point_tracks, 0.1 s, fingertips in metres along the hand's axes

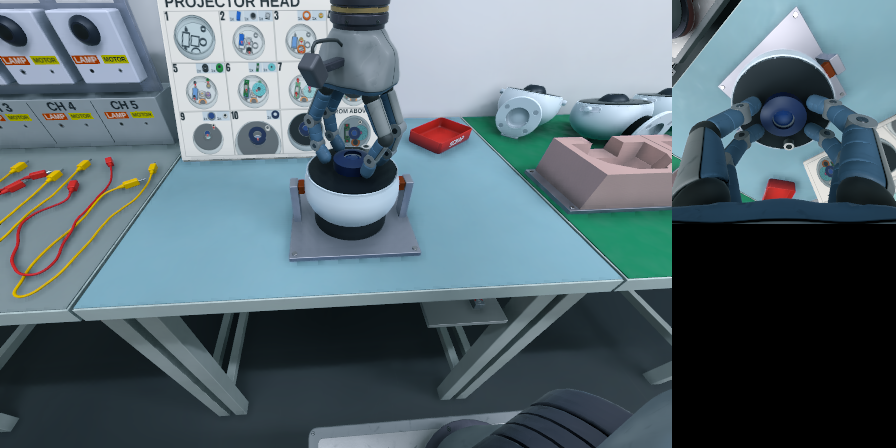R 23 -98 382, 0 73 69, -83 -38 40, 50, tips 18 -33 147, 18 33 147, -18 33 146, -18 -33 146. Base. Head -4 43. Camera 1071, 0 -73 -68
0: (356.1, 56.7, 0.299)
1: (373.2, 161.0, 0.368)
2: (331.0, 147.2, 0.396)
3 thumb: (0.018, -0.033, 0.147)
4 index: (0.018, 0.033, 0.147)
5 middle: (-0.018, 0.033, 0.146)
6 ring: (-0.018, -0.033, 0.146)
base: (0.000, 0.000, 0.000)
head: (-0.068, 0.752)

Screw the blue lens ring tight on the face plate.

0: (356.2, 56.5, 0.299)
1: (373.8, 160.3, 0.369)
2: (330.3, 147.5, 0.395)
head: (-0.070, 0.752)
